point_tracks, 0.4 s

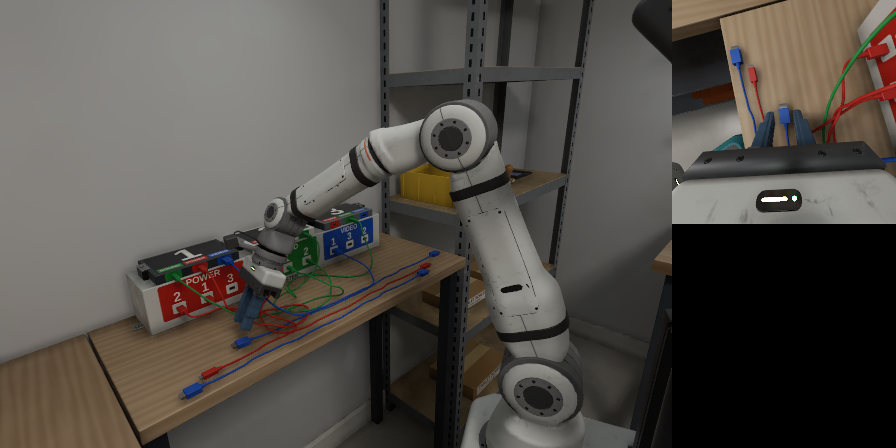R -186 194 801, -38 92 1, -54 -23 81, 27. Camera 481, -5 -95 -31
0: (265.2, 264.2, 0.800)
1: (246.8, 324.2, 0.782)
2: (238.7, 314.3, 0.820)

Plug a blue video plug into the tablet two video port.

0: (265.7, 269.1, 0.803)
1: (247.5, 329.1, 0.785)
2: (239.3, 318.9, 0.823)
